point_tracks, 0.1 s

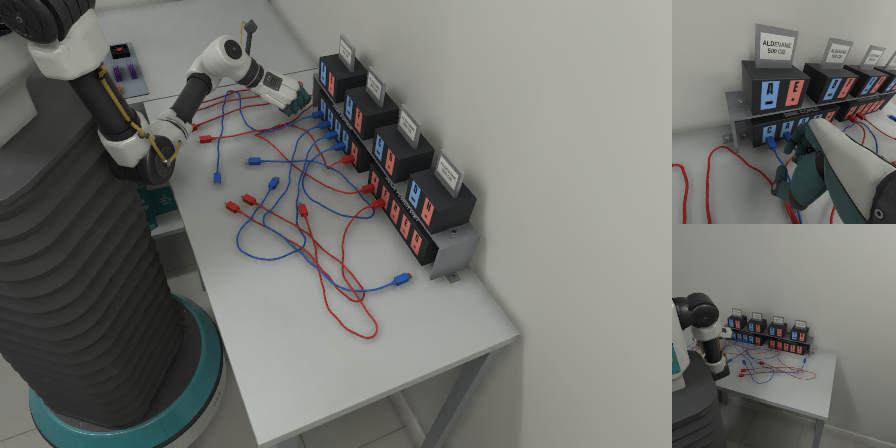R -108 -298 1273, 16 29 94, 95 22 -23, 9, tips 18 30 106, 18 64 108, 6 43 74, -10 40 66, -22 39 60. Base. Camera 825, 6 -66 -75
0: (278.9, 76.5, 1.160)
1: (286.3, 102.6, 1.277)
2: (296.9, 104.6, 1.270)
3: (0.018, 0.030, 0.106)
4: (0.018, 0.064, 0.108)
5: (0.006, 0.043, 0.074)
6: (-0.010, 0.040, 0.066)
7: (-0.022, 0.039, 0.060)
base: (0.000, 0.000, 0.000)

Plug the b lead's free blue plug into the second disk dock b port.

0: (283.0, 76.2, 1.158)
1: (283.6, 102.2, 1.274)
2: (295.0, 102.3, 1.273)
3: (0.018, 0.029, 0.107)
4: (0.017, 0.065, 0.108)
6: (-0.010, 0.040, 0.065)
7: (-0.021, 0.039, 0.059)
